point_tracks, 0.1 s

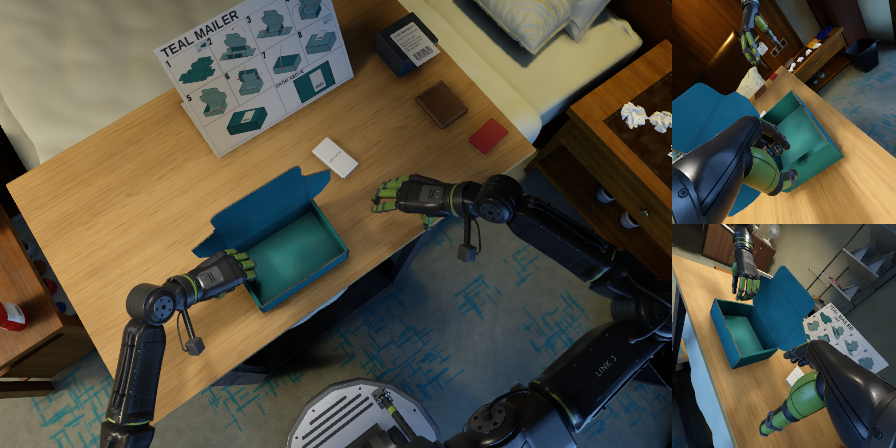R 134 -16 987, -18 25 95, -93 -36 -9, 96, tips 15 -10 124, 21 103 125, 3 104 125, -13 105 122, -28 103 103. L -204 122 1030, 10 15 98, -83 55 0, 30, tips 15 -25 124, 21 -69 125, 4 -69 126, -13 -70 121, -27 -72 109. Base. Camera 1125, 1 -30 -95
0: (421.9, 197.0, 0.873)
1: (427.2, 225.0, 0.992)
2: (374.5, 204.6, 0.982)
3: (0.015, -0.010, 0.124)
4: (0.021, 0.103, 0.125)
5: (0.003, 0.104, 0.125)
6: (-0.013, 0.105, 0.122)
7: (-0.028, 0.103, 0.103)
10: (219.7, 278.3, 0.912)
11: (228.8, 287.3, 1.030)
12: (248.5, 274.1, 1.030)
13: (0.015, -0.025, 0.124)
14: (0.021, -0.069, 0.125)
15: (0.004, -0.069, 0.126)
16: (-0.013, -0.070, 0.121)
17: (-0.027, -0.072, 0.109)
base: (0.000, 0.000, 0.000)

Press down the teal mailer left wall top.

0: (422.0, 197.2, 0.872)
1: (427.2, 225.2, 0.992)
2: (374.7, 204.8, 0.982)
3: (0.016, -0.011, 0.124)
4: (0.021, 0.104, 0.125)
5: (0.004, 0.104, 0.125)
7: (-0.028, 0.103, 0.102)
10: (218.7, 279.3, 0.912)
11: (227.9, 288.0, 1.030)
12: (247.6, 275.0, 1.030)
